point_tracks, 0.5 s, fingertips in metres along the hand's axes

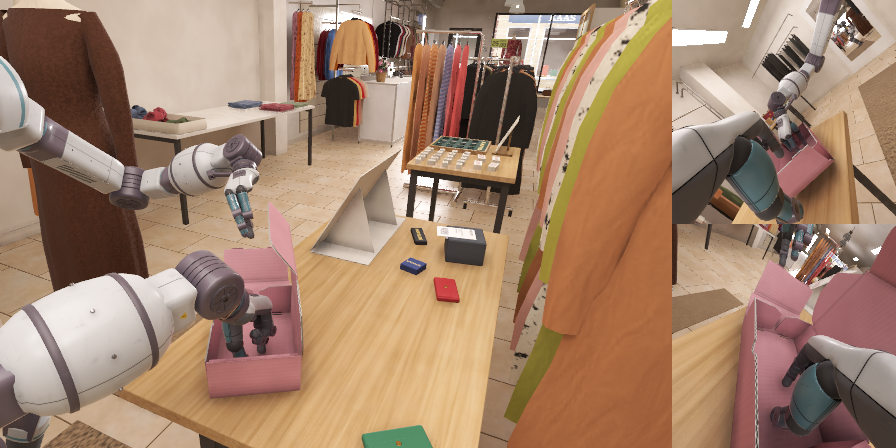R -161 255 823, 5 93 36, 36 -35 87, 22, tips 22 29 153, 22 87 155, 8 54 93. L -222 16 1042, 24 97 -6, -6 7 100, 50, tips 22 -6 153, 22 -99 155, 9 -55 93. Base. Camera 581, 4 -92 -38
0: (245.1, 300.1, 0.780)
1: (247.1, 359.8, 0.805)
2: (258.2, 346.7, 0.842)
3 thumb: (0.022, 0.029, 0.153)
4 index: (0.022, 0.087, 0.155)
5 middle: (0.008, 0.054, 0.093)
10: (234.8, 182.8, 1.048)
11: (247.7, 230.3, 1.077)
12: (243.3, 228.6, 1.007)
13 thumb: (0.022, -0.006, 0.153)
14 index: (0.022, -0.099, 0.155)
15 middle: (0.009, -0.055, 0.093)
base: (0.000, 0.000, 0.000)

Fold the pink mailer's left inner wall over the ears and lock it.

0: (245.6, 306.3, 0.785)
1: (247.2, 365.7, 0.809)
2: (258.5, 352.0, 0.847)
3 thumb: (0.019, 0.029, 0.153)
4 index: (0.021, 0.090, 0.155)
10: (245.0, 215.5, 1.121)
11: (253.6, 260.1, 1.092)
12: (249.1, 251.5, 1.042)
13 thumb: (0.022, -0.018, 0.153)
14 index: (0.022, -0.090, 0.154)
15 middle: (0.009, -0.054, 0.093)
